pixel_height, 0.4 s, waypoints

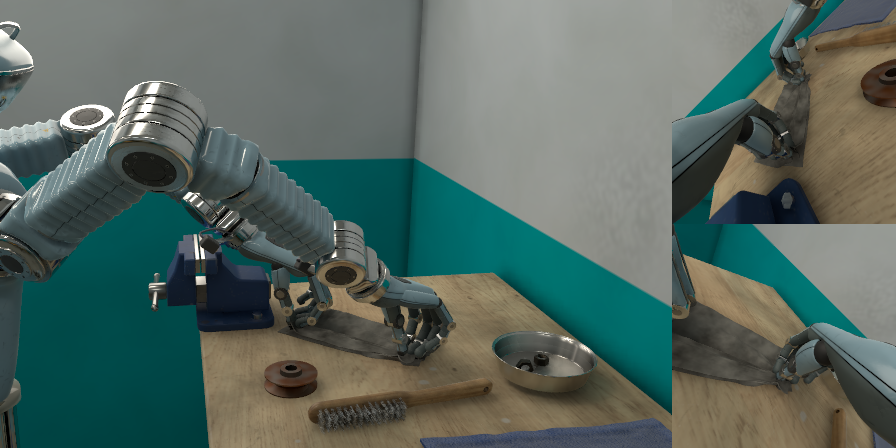R 121 477 1004, -1 100 0, 75 0 66, 0, tips 16 83 125, 24 91 128, 7 92 128, -11 90 122, -28 93 107. L -51 476 1098, -8 100 0, -100 -8 -5, 0, tips 15 -80 126, 24 -93 127, 6 -93 127, -11 -90 123, -28 -93 107. Camera 500, 1 27 96, 100 -3 0

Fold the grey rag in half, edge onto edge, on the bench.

R406345023500499499500t502514494i498490496m499493497r500501500l500501500 L296318022500500500500t502490496i498509497m500504499r500500500l500499500
